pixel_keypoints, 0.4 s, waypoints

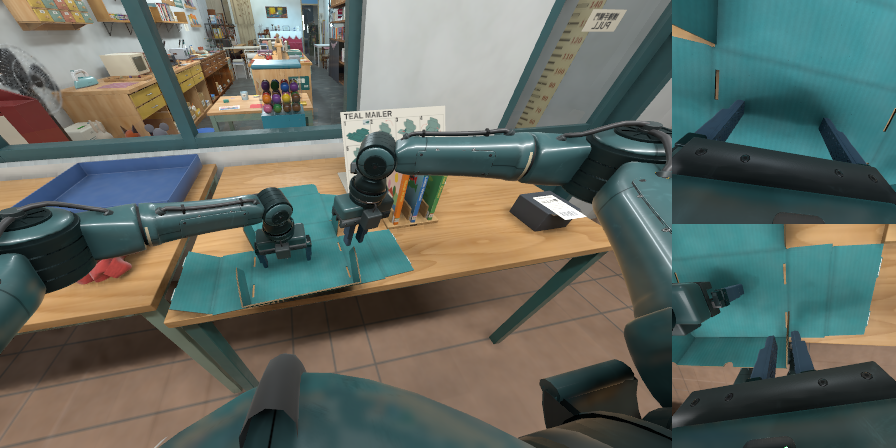R 41 32 514, -13 69 72, 91 -21 36, 21. L -133 96 612, -4 63 78, 98 -15 17, 105. Base. Head -11 41. Camera 491, 0 -75 -66

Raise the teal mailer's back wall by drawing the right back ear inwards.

R517440603499510558519486615 L444517514473549511428561513 B500500500 E500500
